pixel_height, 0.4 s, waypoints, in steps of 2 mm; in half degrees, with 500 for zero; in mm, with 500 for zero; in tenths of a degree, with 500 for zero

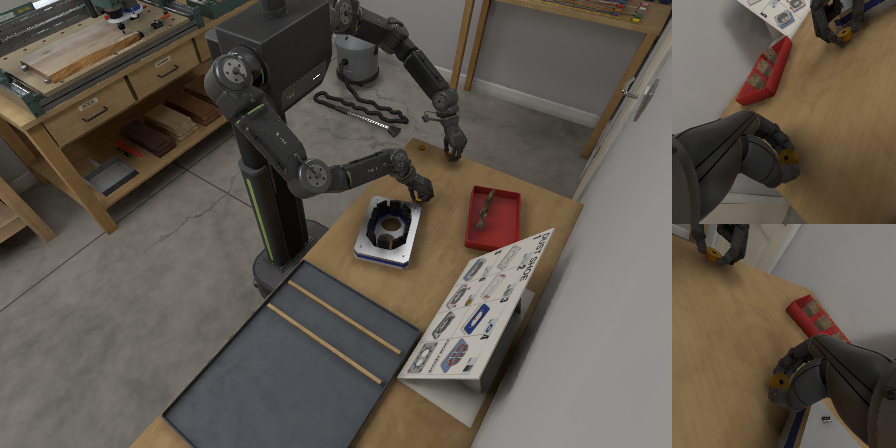R 226 1004 915, 1 100 0, 99 -1 -11, 17, tips 13 23 104, 20 51 106, 5 54 105, -8 34 54, -18 33 49. L 361 1004 1113, 0 100 0, -41 0 91, 17, tips 13 -23 104, 20 -51 105, 5 -53 105, -8 -34 54, -18 -33 49. Base. Camera 1873, -4 78 63, 100 5 0

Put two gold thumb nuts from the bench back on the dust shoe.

R419194443500500500484t502518494i498489496m499491496r500500497l501500498 L449152443500500500484t501482495i499510497m499509497r500500497l500500497 B500500500
